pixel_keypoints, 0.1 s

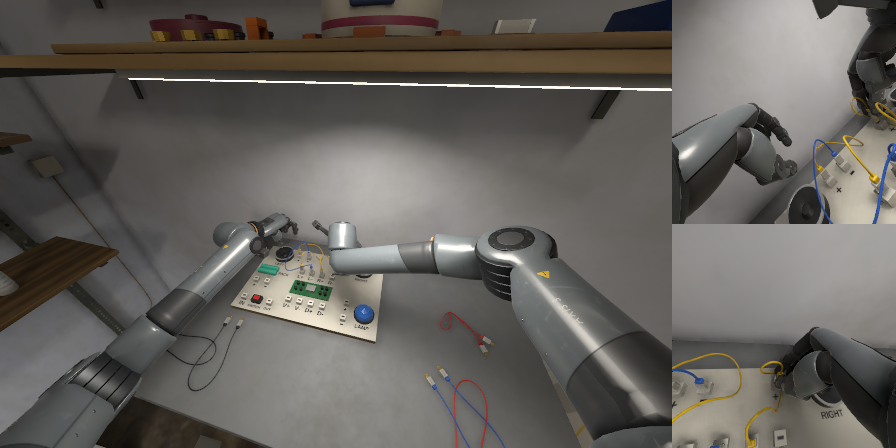R 10 111 786, -32 66 68, 65 -37 66, 0, tips 16 41 123, 24 56 125, 6 45 121, -14 43 56. L -161 40 782, 27 45 85, -47 83 -29, 11, tips 17 -27 124, 25 -65 125, 6 -44 75, -13 -40 66. Base. Head 0 36. Camera 1473, 0 -81 -59

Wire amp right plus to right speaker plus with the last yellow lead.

R514515502t505527487i499482493m500495496r500500500 L436492500450523498457508502t500501500i500500500m500500500r500500500 B500500500
